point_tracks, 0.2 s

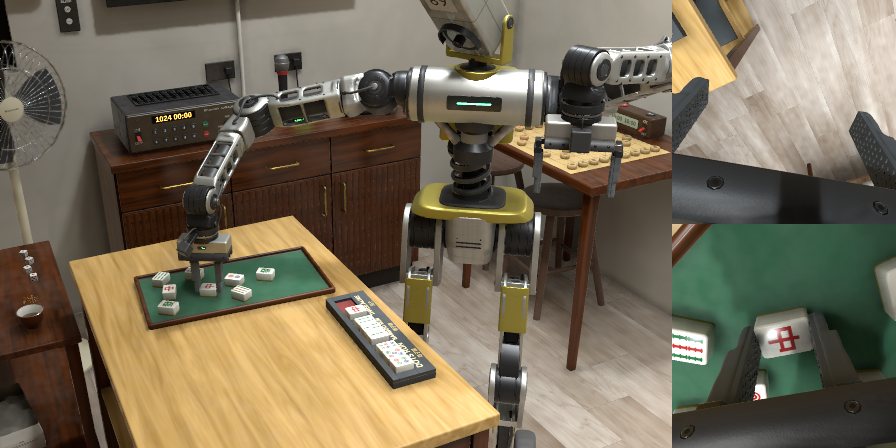R -285 139 1810, 2 91 42, -99 -2 10, 38. L 405 -63 1377, 2 91 42, 97 7 -21, 110. Base. Camera 903, -2 -91 -42
0: (202.9, 236.6, 1.760)
1: (220.4, 285.3, 1.807)
2: (195.1, 284.5, 1.813)
10: (580.0, 118.4, 1.327)
11: (612.6, 188.6, 1.364)
12: (533.5, 183.8, 1.391)
base: (0.000, 0.000, 0.000)

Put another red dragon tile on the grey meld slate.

0: (202.5, 229.8, 1.753)
1: (218.2, 278.7, 1.800)
2: (196.6, 278.2, 1.805)
